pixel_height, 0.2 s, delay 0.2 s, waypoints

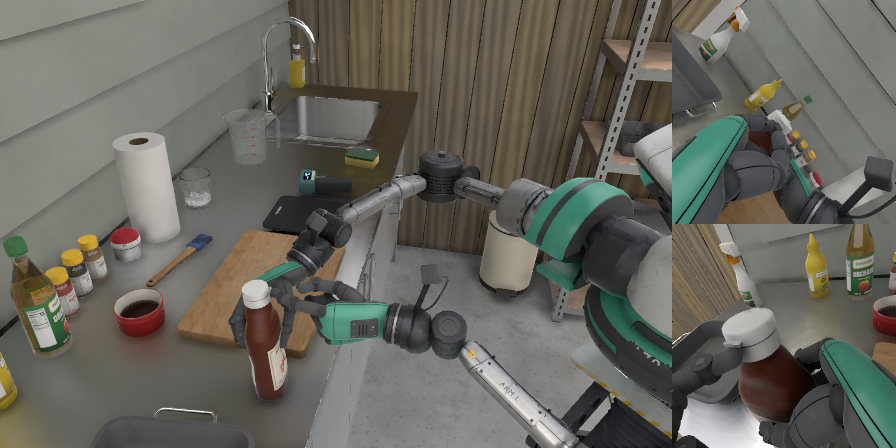R -111 588 603, 1 61 -79, -100 1 -1, 42, tips 18 17 124, 20 75 126, 4 74 125, -13 73 121, -28 84 109. L -34 499 639, -56 0 83, 83 -2 56, 0, tips 33 -78 94, 22 -110 121, 6 -40 64, -10 -38 59, -22 -38 55. Camera 690, 0 52 85, 100 -1 0

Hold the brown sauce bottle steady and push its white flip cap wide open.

R263339102500500500486t498534490i500478495m500491498r501496499l500499500 L303267219498500490500t500500500i507500501m500500500r500500500l500500501
